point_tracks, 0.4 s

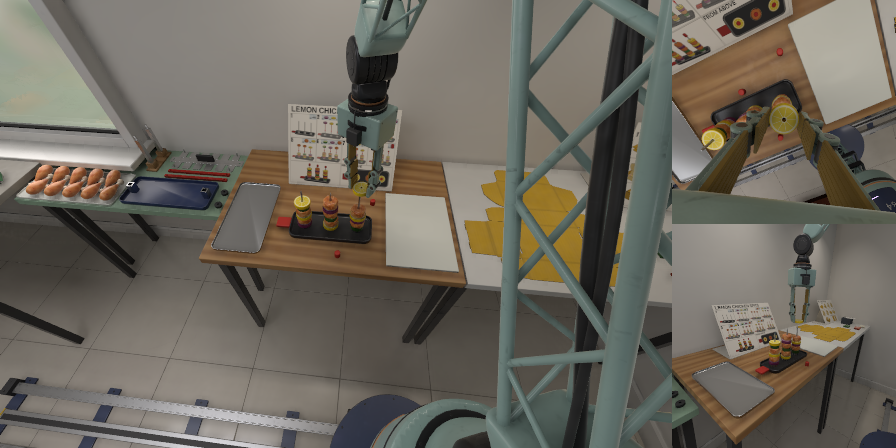R 76 -117 815, 2 63 78, 79 47 -40, 50. Camera 786, 0 -63 -78
0: (363.4, 149.0, 0.722)
1: (351.2, 178.4, 0.829)
2: (370.8, 188.2, 0.801)

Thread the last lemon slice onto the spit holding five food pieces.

0: (362.7, 152.0, 0.729)
1: (350.6, 180.6, 0.836)
2: (369.0, 190.2, 0.810)
